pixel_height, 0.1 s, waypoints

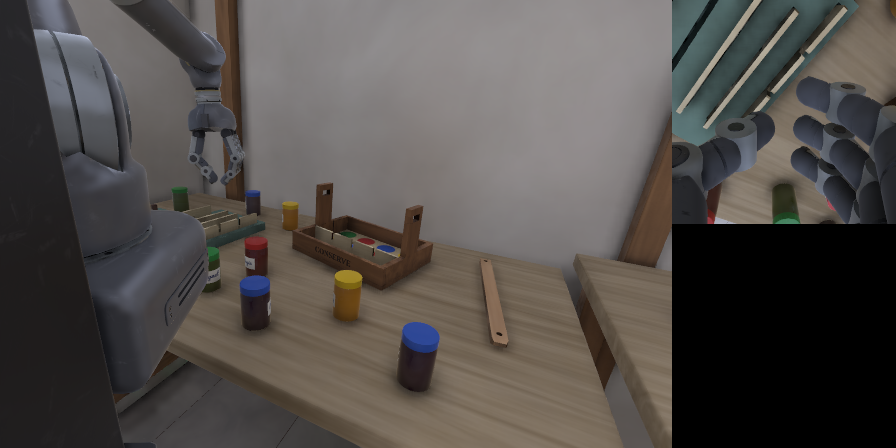R -294 179 860, 9 100 0, 99 -8 9, 13, tips 0 -19 176, 30 17 178, 0 17 178, -30 17 178. Base. Camera 364, 2 33 94, 100 -5 0

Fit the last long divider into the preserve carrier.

R220186153501525500499t500501500i500499500m500499500r500500500 B500500500
